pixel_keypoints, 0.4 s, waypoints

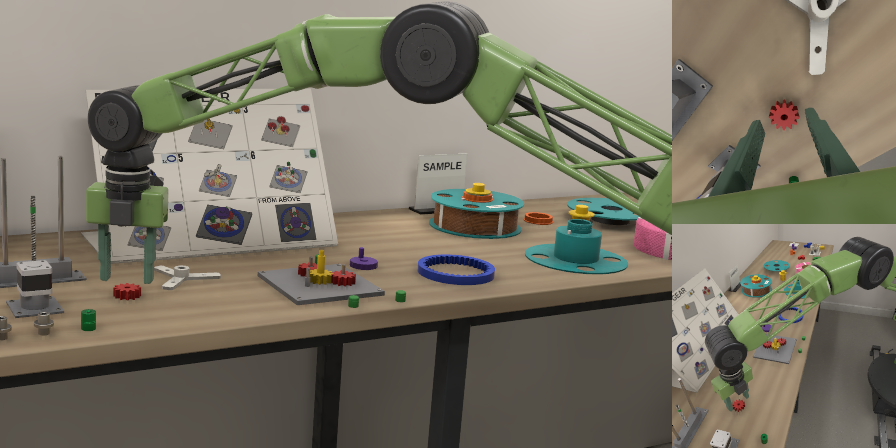R -311 81 1577, -6 97 25, 100 7 -3, 54. Base. Camera 521, 6 -97 -25

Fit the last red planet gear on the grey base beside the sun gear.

R293485504269598504316603504 B500500500
